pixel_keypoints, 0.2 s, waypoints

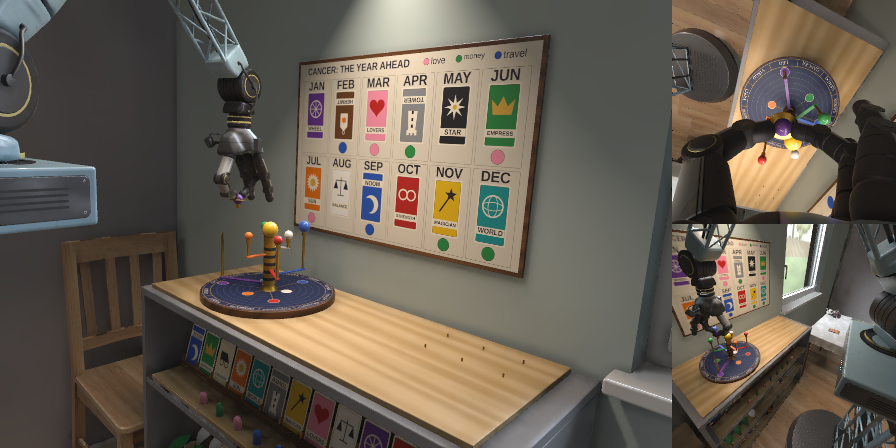R -251 -68 1281, -4 99 16, 44 -13 89, 18, tips 0 -23 158, 30 98 175, 0 18 160, -30 99 175. Camera 1301, 5 -99 -16

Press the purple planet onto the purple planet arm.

R391392517387461522393460511t500507497i500500500m500491496r500500500
